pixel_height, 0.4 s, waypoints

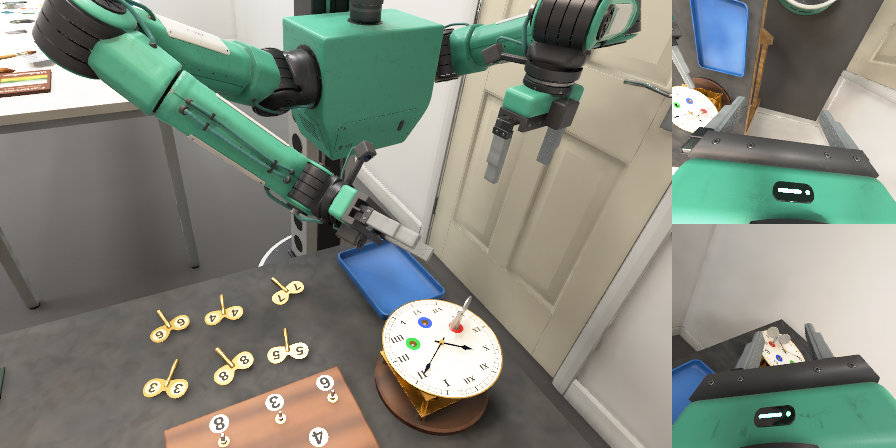R 127 373 450, 74 -2 -68, -47 -73 -49, 60. L 296 311 578, 0 100 0, 86 0 52, 110. Camera 530, 3 60 80, 100 -4 0

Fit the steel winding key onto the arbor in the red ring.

done
